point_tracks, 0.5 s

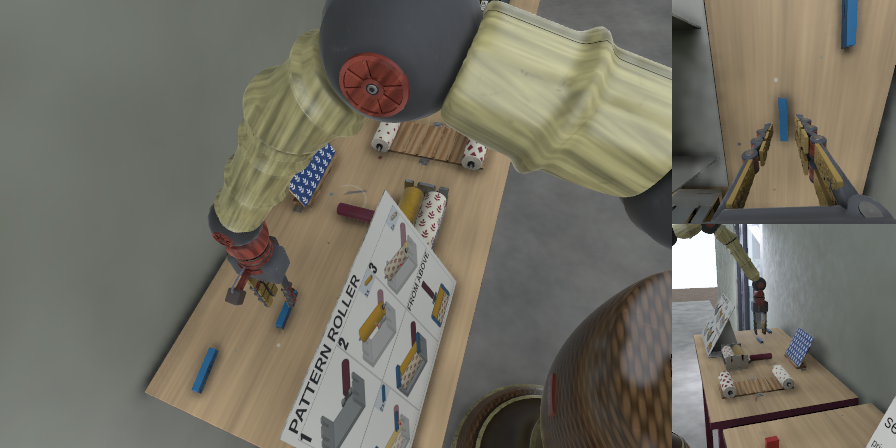R -115 149 860, 13 56 82, -94 -19 28, 36. Base. Camera 839, -13 -57 -81
0: (263.1, 267.6, 0.762)
1: (291.2, 298.8, 0.852)
2: (266.7, 292.3, 0.868)
base: (0.000, 0.000, 0.000)

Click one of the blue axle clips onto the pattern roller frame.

0: (268.7, 276.4, 0.790)
1: (295.2, 305.7, 0.880)
2: (271.4, 299.3, 0.896)
